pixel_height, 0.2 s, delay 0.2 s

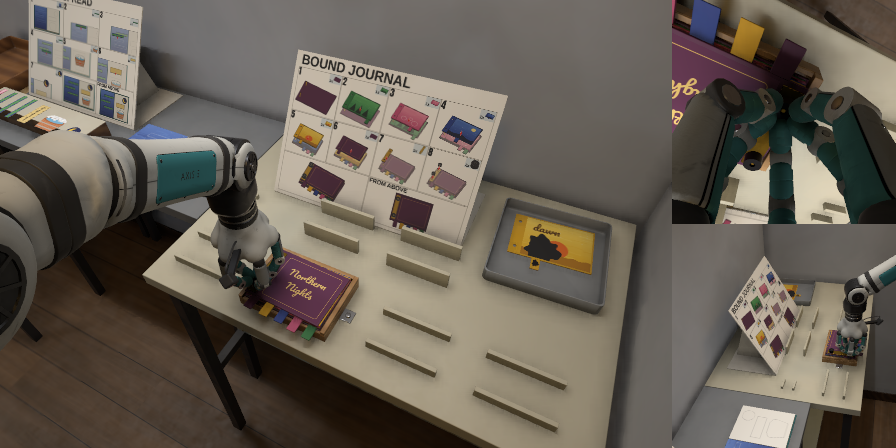R -163 648 504, 1 100 0, -53 0 85, 9, tips 0 -15 146, 13 2 144, 4 10 143, -8 6 143, -10 -8 145. Base. Camera 703, -2 72 70, 100 3 0

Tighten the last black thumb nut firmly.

R254277052500597501491t500504497i495496499m500496499r505499499l504506497 B500500500
